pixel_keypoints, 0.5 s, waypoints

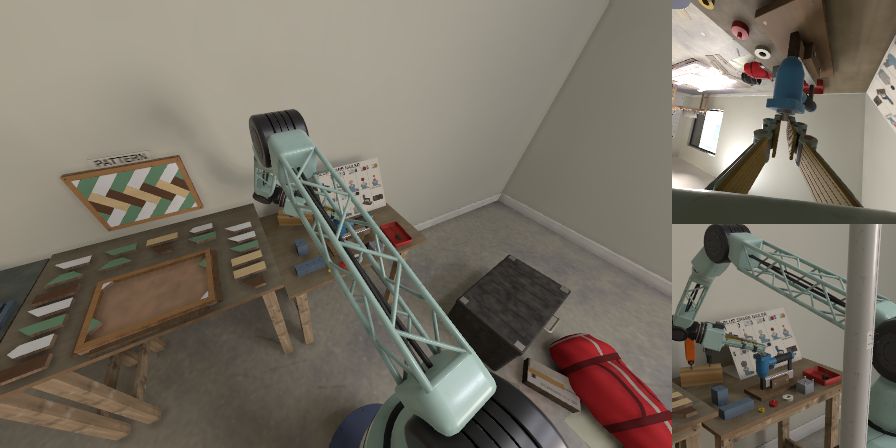R 8 -44 1047, 94 29 17, 7 -66 75, 12. Base. Head -18 41. Camera 867, 0 -75 -66

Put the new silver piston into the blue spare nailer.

R476473501500490495501480506 B500500500 E500500
